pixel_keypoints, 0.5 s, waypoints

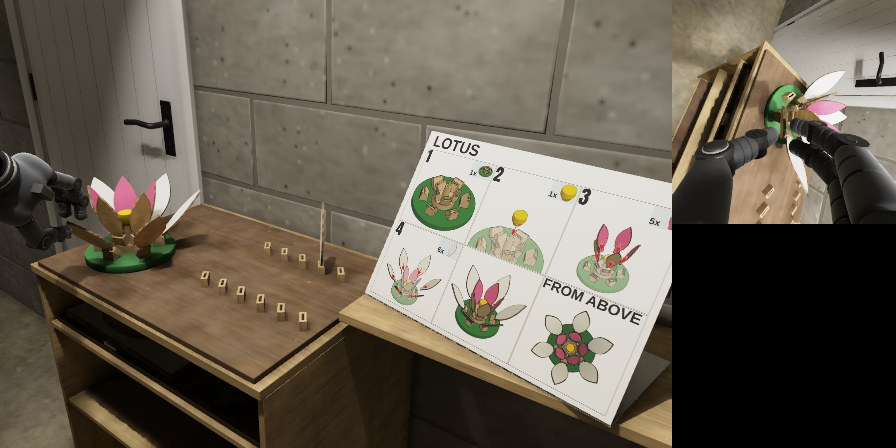R -470 -6 951, 7 35 93, 21 -92 33, 14, tips 0 -19 177, 15 17 178, -15 17 178. Base. Camera 511, 1 -92 -38

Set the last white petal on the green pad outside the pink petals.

R284424479306487478303462480t500500500i500501500m500500500 B500500500
